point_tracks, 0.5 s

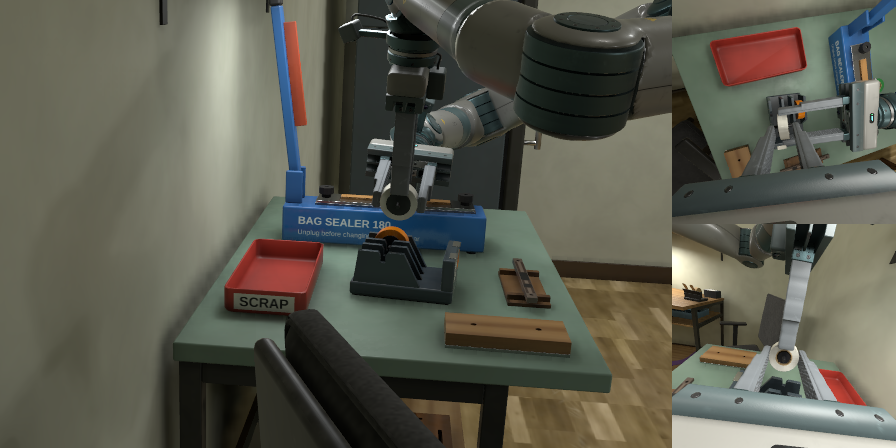R 89 -35 1171, -17 43 -89, -98 -14 13, 50. L 90 -61 1152, -4 89 45, 18 -43 88, 33. Base. Camera 412, 4 -96 -26
0: (407.2, 166.3, 1.277)
1: (423.8, 201.4, 1.166)
2: (373.8, 194.7, 1.175)
10: (407.9, 94.4, 1.098)
11: (402.6, 171.3, 1.175)
12: (398.4, 186.3, 1.129)
base: (0.000, 0.000, 0.000)

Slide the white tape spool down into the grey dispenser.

0: (407.2, 166.5, 1.278)
1: (433.1, 202.8, 1.165)
2: (364.6, 193.6, 1.177)
10: (407.9, 94.5, 1.098)
11: (401.7, 174.6, 1.165)
12: (399.3, 182.9, 1.139)
